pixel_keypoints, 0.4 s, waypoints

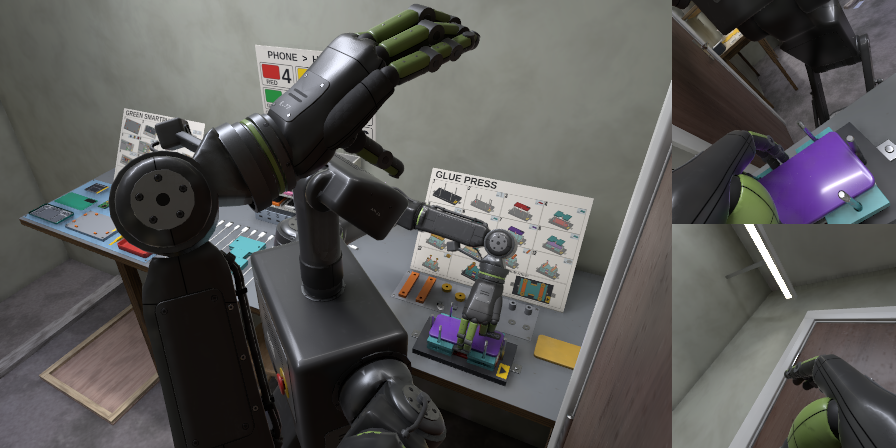R 69 -103 418, 81 4 59, 31 -87 -37, 96, tips 15 -12 123, 21 106 124, 4 106 125, -13 107 122, -28 104 102. L 311 255 1136, 2 83 56, 48 -50 72, 71, tips 15 -3 124, 24 -90 125, 7 -89 125, -10 -43 56, -22 -42 51. Base. Camera 920, -4 -83 -55

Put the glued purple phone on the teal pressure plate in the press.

R461272497555413498607218500 L640594488639629495626676483t500509500i500492500m500491500r500503505l500501504 B499500500
